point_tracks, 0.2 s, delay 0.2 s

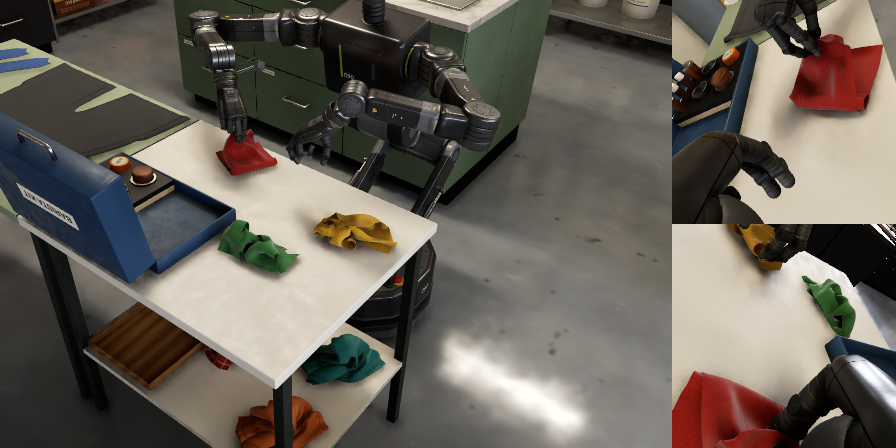R -267 -241 1878, -1 83 56, 33 53 -78, 0, tips 13 37 124, 23 47 125, 6 48 124, -10 43 56, -22 42 51. L -65 -167 1737, -4 79 61, 98 14 -13, 50, tips 15 -14 124, 24 -79 125, 7 -79 125, -10 -40 66, -22 -39 59. Base. Camera 1044, 3 -79 -61
0: (235.9, 96.4, 1.810)
1: (238.4, 134.9, 1.886)
2: (239.9, 138.1, 1.870)
3: (0.013, 0.037, 0.124)
4: (0.023, 0.047, 0.125)
5: (0.006, 0.048, 0.124)
6: (-0.010, 0.043, 0.056)
7: (-0.022, 0.042, 0.051)
10: (310.4, 117.1, 1.663)
11: (323.0, 160.1, 1.732)
12: (296.5, 156.5, 1.741)
13: (0.015, -0.014, 0.124)
14: (0.024, -0.079, 0.125)
15: (0.007, -0.079, 0.125)
16: (-0.010, -0.040, 0.066)
17: (-0.022, -0.039, 0.059)
base: (0.000, 0.000, 0.000)

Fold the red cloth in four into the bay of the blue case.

0: (235.4, 96.5, 1.814)
1: (238.0, 135.4, 1.888)
2: (239.6, 138.3, 1.873)
3: (0.017, 0.057, 0.115)
4: (0.020, 0.038, 0.120)
5: (0.005, 0.040, 0.120)
6: (-0.011, 0.042, 0.056)
7: (-0.021, 0.042, 0.051)
10: (310.4, 117.1, 1.663)
11: (323.1, 160.1, 1.732)
12: (296.5, 156.5, 1.741)
13: (0.015, -0.015, 0.125)
